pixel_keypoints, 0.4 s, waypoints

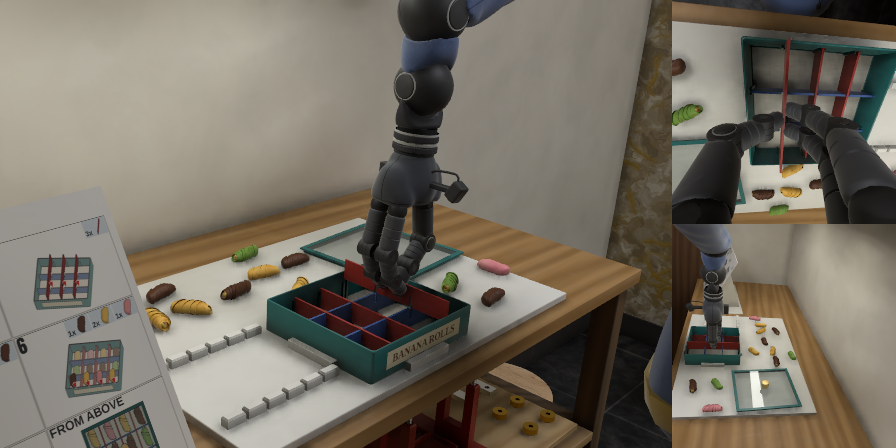R 82 73 1138, -12 95 29, -69 13 -72, 0, tips 0 -11 176, 15 9 178, -15 9 177. Base. Camera 533, 5 -94 -34

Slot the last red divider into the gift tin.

R569460502t500520490i500485493m500485493 B500500500
